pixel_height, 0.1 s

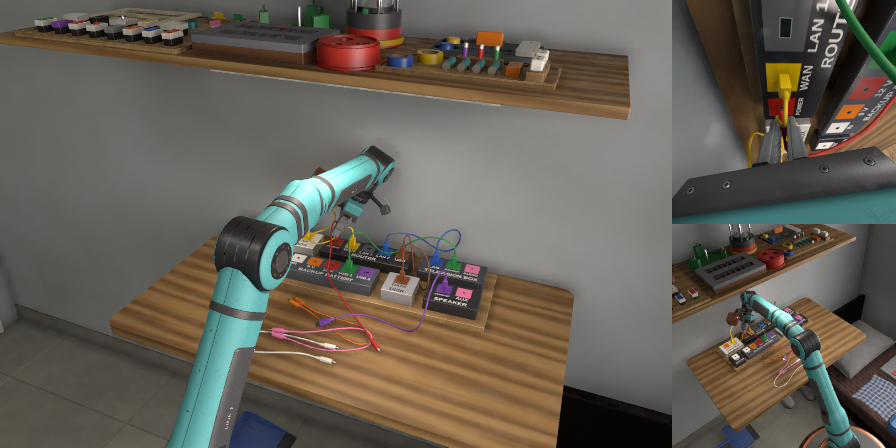R 7 780 1391, -44 90 5, -10 0 -99, 10. Base. Camera 864, 0 48 88, 100 -1 0

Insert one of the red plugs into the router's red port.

R335234072500500500491 B500500500
